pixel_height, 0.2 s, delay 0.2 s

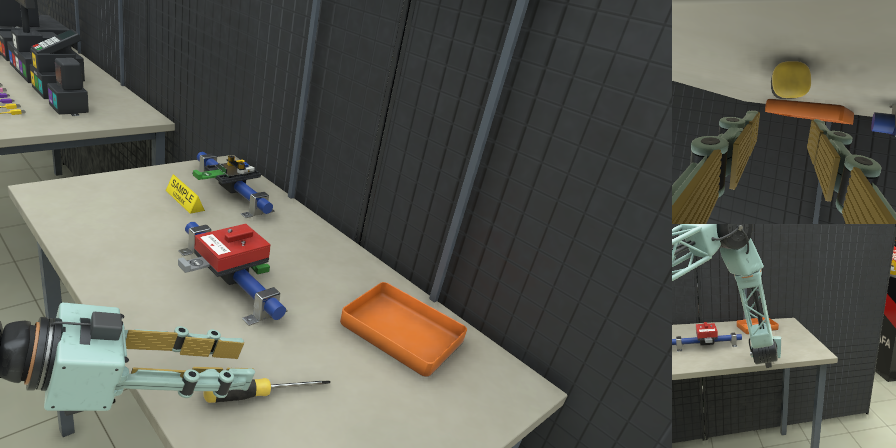R -66 584 614, 90 26 36, -38 1 93, 54. Base. Camera 651, 7 47 88, 99 -16 0

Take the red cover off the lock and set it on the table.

R233317109492461501524
